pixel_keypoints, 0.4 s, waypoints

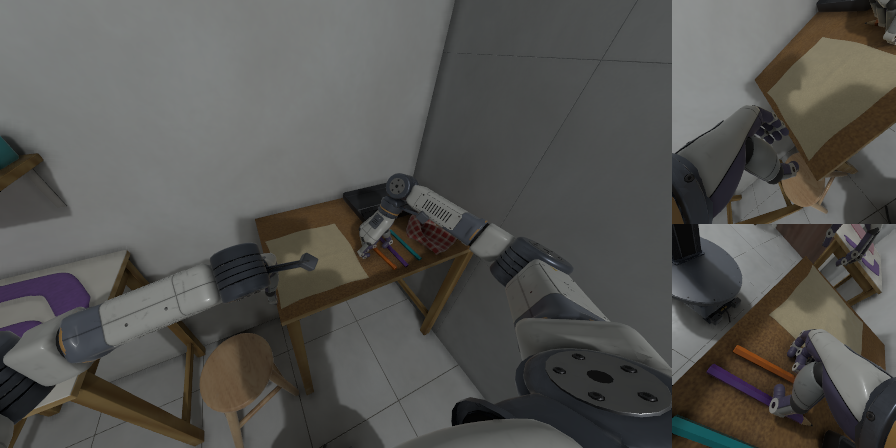R 127 90 709, 15 71 69, -87 43 -25, 30, tips 16 16 107, 16 78 107, 6 44 73, -10 41 63, -22 40 56. L -149 155 535, 0 77 63, 24 61 -75, 44, tips 15 -17 124, 21 -77 125, 4 -76 125, -12 -77 122, -28 -79 109. Camera 520, 0 -77 -63

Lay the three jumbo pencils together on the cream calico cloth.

R563490541568523538553535536t500500500i500501500m500500500r500499502l500500503 L427544500437615495437577505t500500500i500500500m500500500r500500500l500500500
